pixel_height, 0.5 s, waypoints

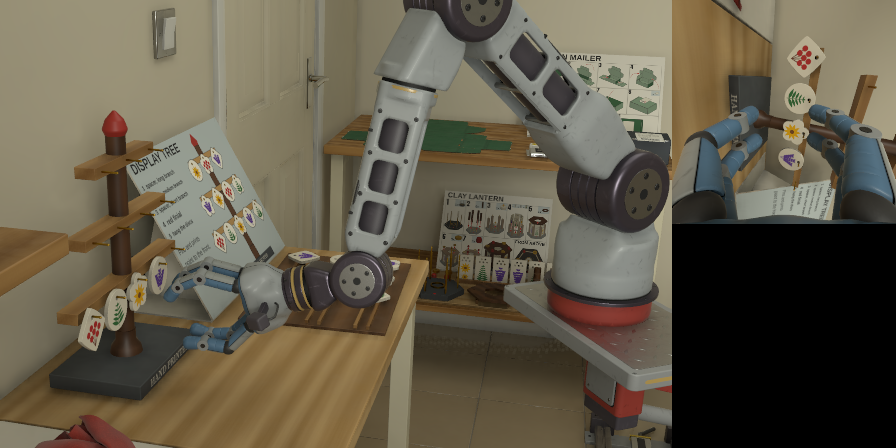R -195 494 1149, -95 29 15, -30 -95 -6, 55, tips 19 -35 147, 18 36 147, -18 36 147, -18 -35 147. Base. Camera 614, 1 30 95, 100 -2 0

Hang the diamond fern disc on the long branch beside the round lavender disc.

R284280109488498437499t500500500i500500500m500500500r500500500 B500500500
